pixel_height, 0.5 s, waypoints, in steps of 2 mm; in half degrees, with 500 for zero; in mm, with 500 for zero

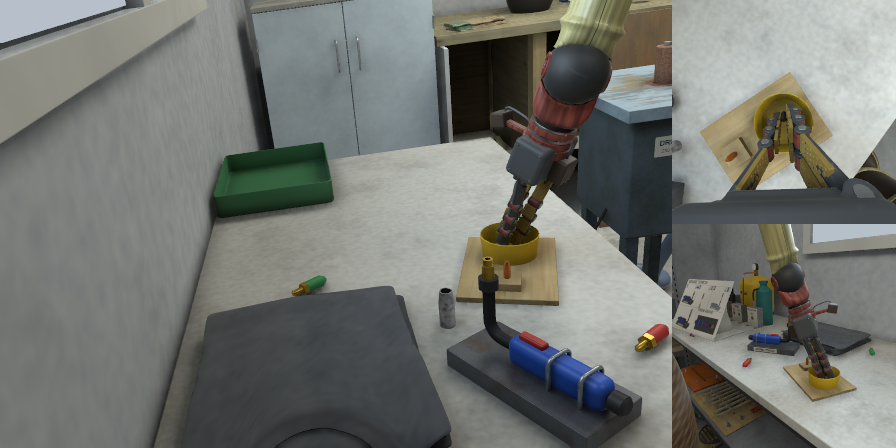R 220 440 901, -26 93 28, 74 0 68, 7. Camera 1264, -5 40 92, 99 12 0

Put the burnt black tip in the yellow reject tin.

R508233412500500500510
